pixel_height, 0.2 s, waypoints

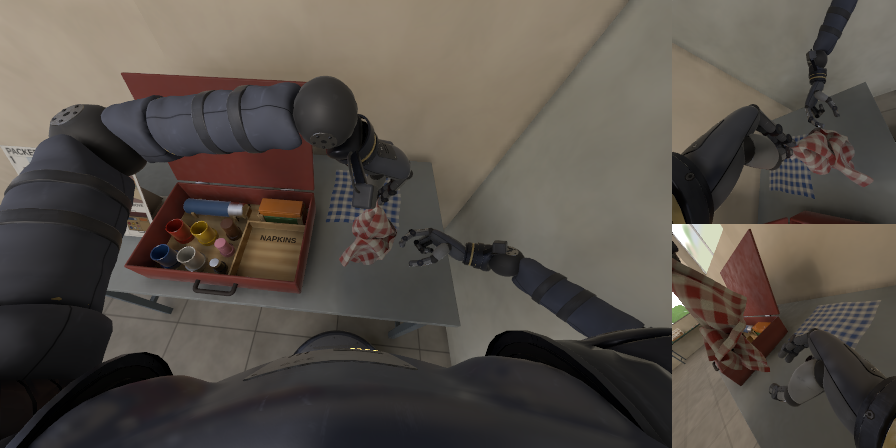R 199 562 258, -88 40 -25, -28 -3 96, 43, tips 15 17 124, 23 76 125, 7 76 125, -10 40 66, -21 39 60. L 86 346 279, -4 99 13, -96 0 -26, 0, tips 14 -40 124, 24 -48 125, 6 -44 124, -10 -43 56, -22 -42 51. Base. Head -3 58. Camera 728, 0 85 53, 100 0 0

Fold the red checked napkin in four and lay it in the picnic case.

R402254168499527507501t500500500i500500500m500501501r500500500l500500500 L377189385501477500501t505467483i494516492m498512492r500501501l500500501 B500500500 E500499
